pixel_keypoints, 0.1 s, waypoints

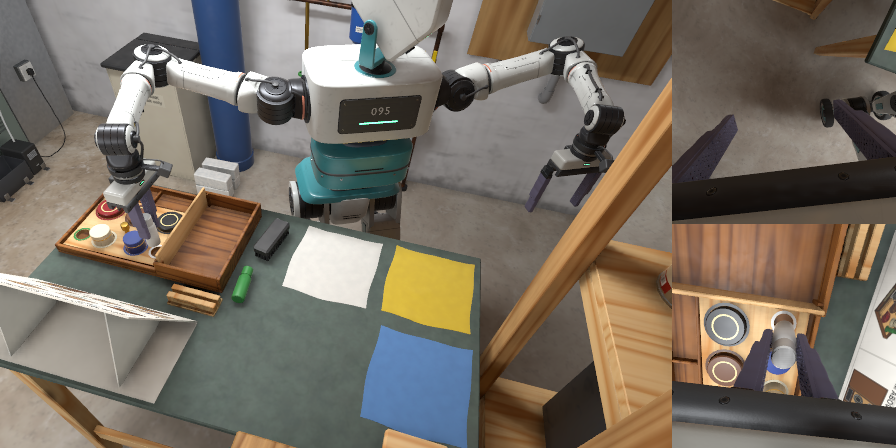R -453 9 1032, -7 69 72, -23 69 -68, 31. L 577 -55 1132, -7 68 73, -97 12 -20, 128. Base. Camera 898, 7 -68 -73

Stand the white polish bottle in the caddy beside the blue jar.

R302456509320500506310518511 L736415500 B500500500
